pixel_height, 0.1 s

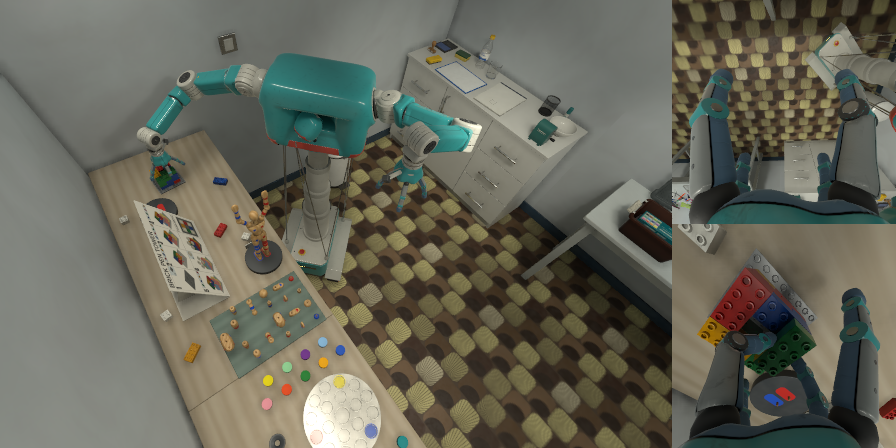R -712 1236 1056, 0 100 1, 66 1 -75, 25, tips 0 -20 122, 79 0 121, 0 19 122, -76 0 122. L 260 804 651, 0 100 0, -98 0 20, 126, tips 0 73 123, 73 0 123, 0 -73 123, -73 0 123. Base. Camera 1321, 6 84 54, 100 -7 0

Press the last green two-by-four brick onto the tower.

R167171082500500500485t500524485i501500500m500466476r500500500 L400189517 B500500500
